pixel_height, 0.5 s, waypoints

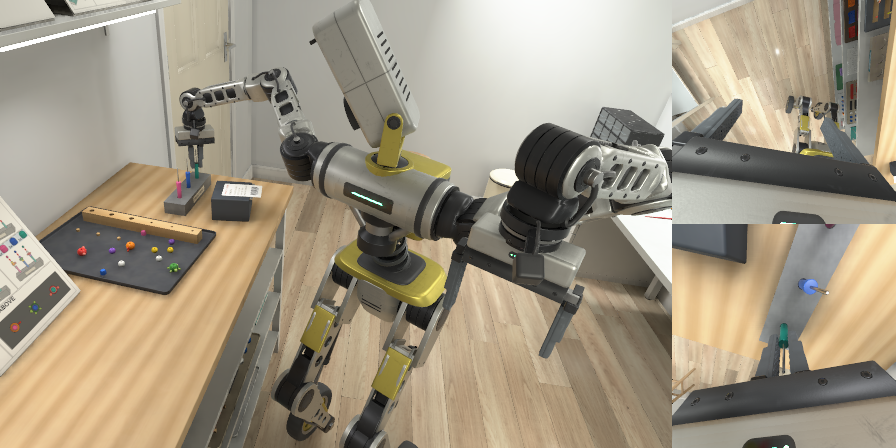R -386 652 1378, -1 100 0, -88 -1 -48, 13. L 232 368 417, 0 100 0, -81 0 58, 110. Base. Camera 742, 5 52 85, 99 -10 0

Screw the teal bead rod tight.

R195164087500626500496 L495319374 B500500500
